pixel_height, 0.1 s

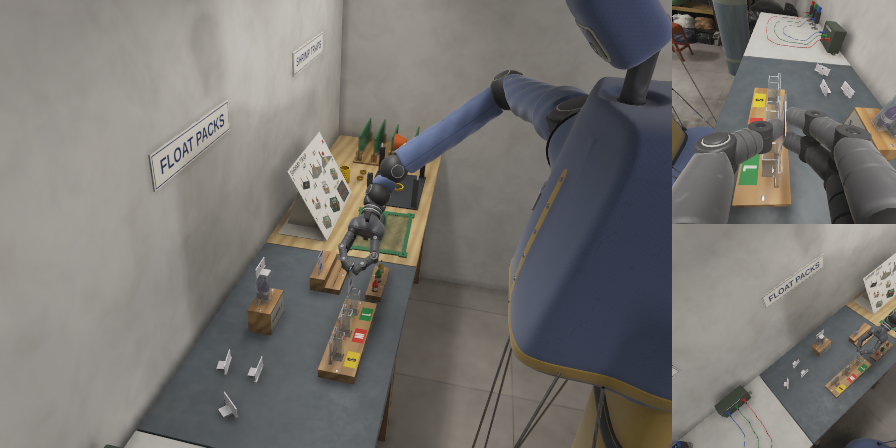R 78 921 1350, -29 48 -83, -95 -6 30, 0, tips 0 -11 177, 15 10 178, -15 8 177. Base. Camera 1103, 1 50 87, 100 -3 0

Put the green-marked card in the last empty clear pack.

R352267177500500500500t500504498i500496498m500495498
